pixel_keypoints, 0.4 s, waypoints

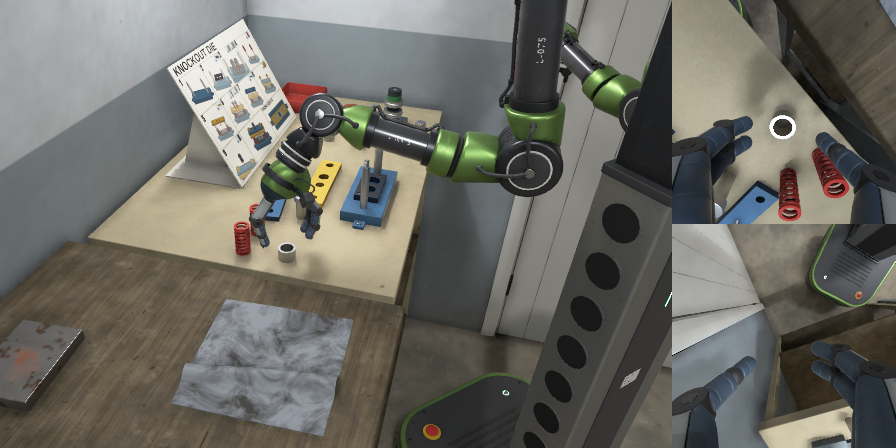R 509 -309 1502, -4 83 56, -50 47 -73, 60, tips 0 -39 145, 12 38 146, -12 38 146. L -93 19 1063, -4 83 56, -88 24 -41, 68, tips 0 43 146, 12 -42 147, -12 -42 147. Base. Camera 671, 4 -83 -56

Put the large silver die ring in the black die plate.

R701258500695317502686333498t500500500i500500500m500500500 L448434503430525505467510501t500495500i500505500m500504500 B500500499
